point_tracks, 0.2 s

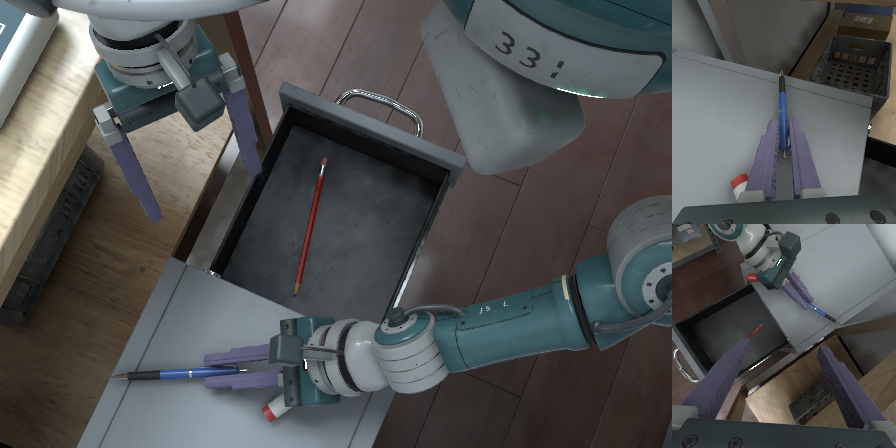R -113 -35 677, 11 60 79, -88 43 -21, 80. L -121 150 829, -82 17 54, -7 -98 20, 11. Camera 965, -1 -20 -98
0: (160.0, 74.0, 0.582)
1: (254.0, 156.6, 0.687)
2: (145.0, 206.7, 0.667)
10: (311.3, 360.2, 0.764)
11: (216.6, 354.4, 0.832)
12: (217.8, 385.0, 0.826)

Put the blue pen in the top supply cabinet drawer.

0: (160.2, 74.2, 0.582)
1: (254.1, 156.8, 0.687)
2: (145.1, 206.8, 0.667)
10: (328.1, 349.8, 0.764)
11: (222.8, 346.4, 0.818)
12: (223.0, 366.6, 0.814)
